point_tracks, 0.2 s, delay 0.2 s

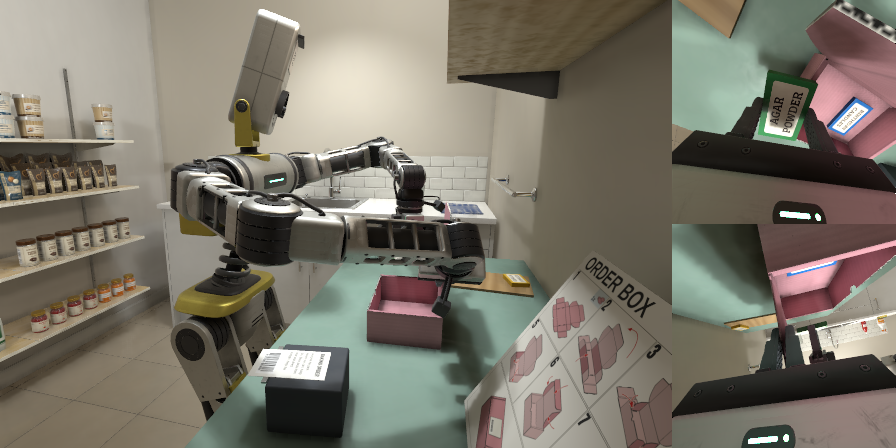R 218 115 774, 13 39 91, -98 -5 17, 7. L 189 86 1006, 0 98 20, 4 20 -98, 56. Base. Camera 405, 0 -98 -20
0: (451.2, 262.0, 0.665)
1: (449.5, 280.3, 0.772)
2: (435.9, 279.2, 0.776)
10: (408.8, 210.9, 0.981)
11: (410.4, 260.1, 0.968)
12: (403.8, 251.8, 1.043)
base: (0.000, 0.000, 0.000)

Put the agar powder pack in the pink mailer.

0: (451.2, 262.1, 0.664)
1: (447.8, 280.2, 0.772)
2: (437.6, 279.4, 0.775)
10: (409.1, 222.4, 0.905)
11: (406.8, 275.2, 0.896)
12: (408.0, 266.7, 0.960)
